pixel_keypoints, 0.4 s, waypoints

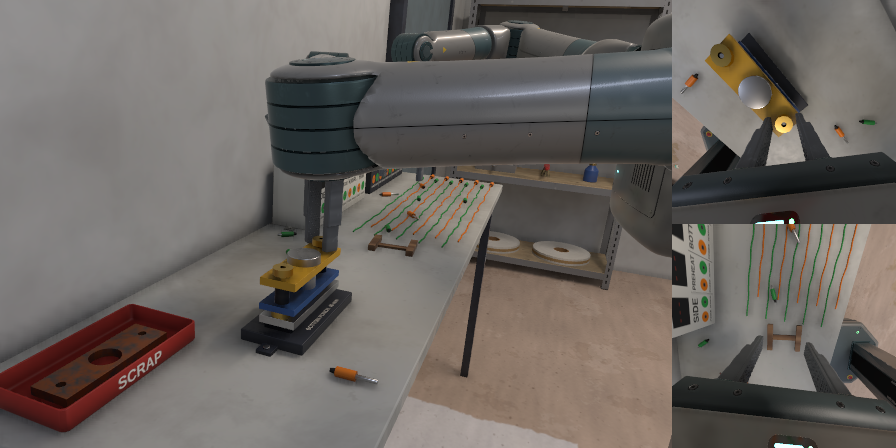R 146 -114 1171, -5 95 29, 93 16 -34, 72. L -25 25 865, -5 96 29, -59 -26 77, 41. Base. Camera 1194, 6 -95 -29

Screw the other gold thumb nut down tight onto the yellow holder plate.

R569341500 L488414500480519482489523519
